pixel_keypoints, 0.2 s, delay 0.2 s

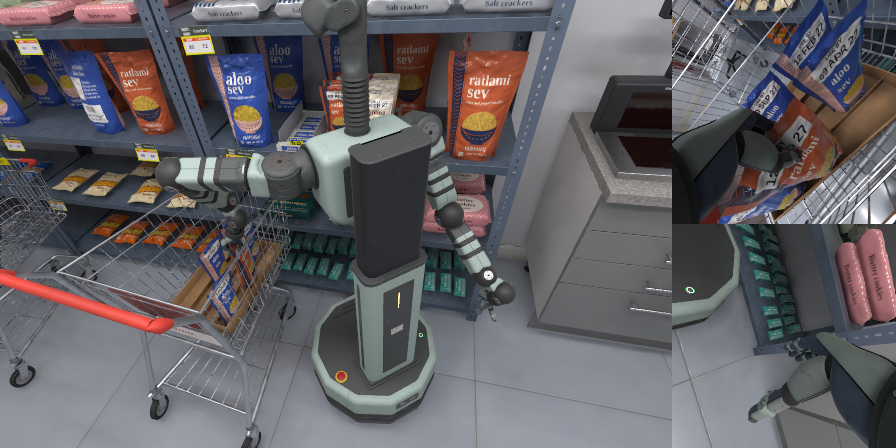R 545 305 1307, 28 79 55, -13 -54 83, 81, tips 13 -10 103, 18 89 104, 3 90 105, -11 90 102. L -364 105 1366, 28 75 59, 90 0 -43, 5, tips 13 -28 105, 18 -45 105, 3 -46 105, -11 -42 103. Base. Camera 1631, -8 -74 -67

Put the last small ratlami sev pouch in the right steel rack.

R647590500656640500643610500 L380477453398515457395516453t500495499i500502499m500501500r500501499 B500500500
